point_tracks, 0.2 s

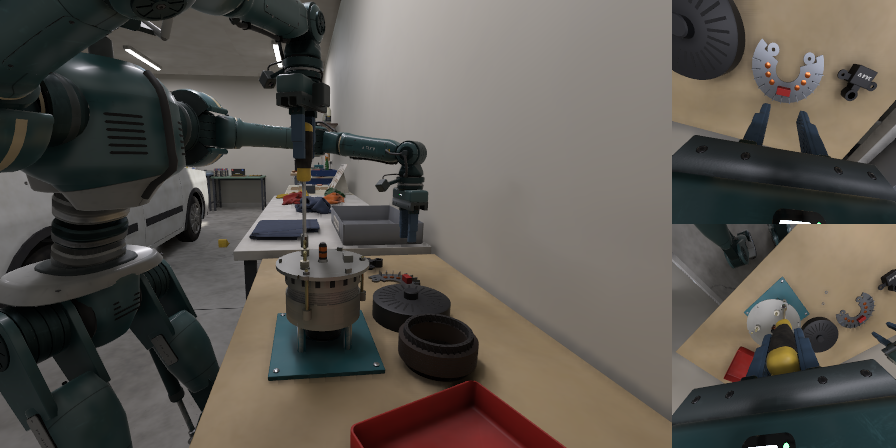R -58 -130 596, -1 98 20, 34 -18 92, 29. L 187 30 858, 0 98 19, -23 -19 96, 38. Base. Camera 327, 0 -98 -19
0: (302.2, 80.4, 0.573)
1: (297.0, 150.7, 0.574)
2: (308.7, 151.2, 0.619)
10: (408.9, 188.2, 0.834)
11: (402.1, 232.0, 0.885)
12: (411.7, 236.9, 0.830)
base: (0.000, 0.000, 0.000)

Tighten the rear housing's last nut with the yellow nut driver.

0: (302.1, 80.2, 0.572)
1: (303.5, 150.8, 0.587)
2: (303.0, 151.0, 0.606)
10: (408.7, 188.3, 0.835)
11: (402.0, 232.0, 0.885)
12: (411.6, 237.0, 0.830)
